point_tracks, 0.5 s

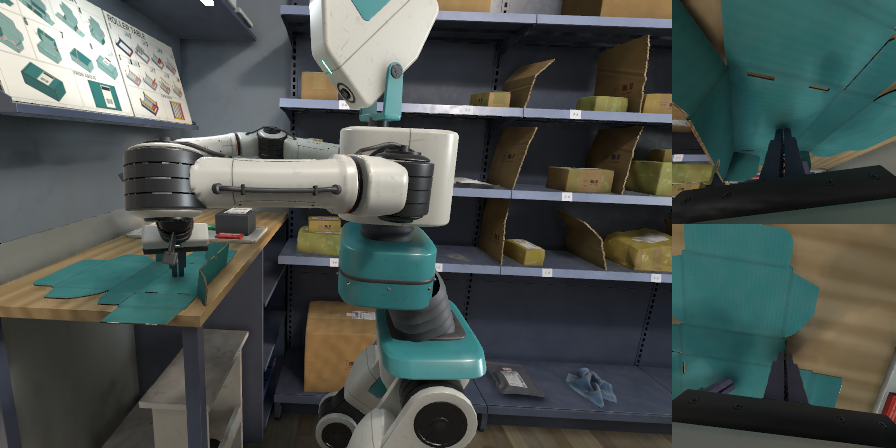R -467 65 1001, -2 98 21, 1 -21 98, 2. L -388 114 899, -30 59 75, -92 4 -40, 3. Base. Camera 339, 4 -98 -21
0: (160.8, 203.3, 0.975)
1: (162.5, 247.8, 0.990)
2: (166.3, 245.6, 1.012)
10: (175.6, 242.7, 0.809)
11: (171.8, 270.0, 0.895)
12: (182.1, 269.2, 0.904)
base: (0.000, 0.000, 0.000)

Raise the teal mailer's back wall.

0: (179.0, 202.9, 0.976)
1: (168.7, 245.8, 0.990)
2: (172.5, 243.4, 1.012)
10: (176.4, 248.1, 0.813)
11: (172.1, 276.0, 0.896)
12: (183.9, 274.9, 0.907)
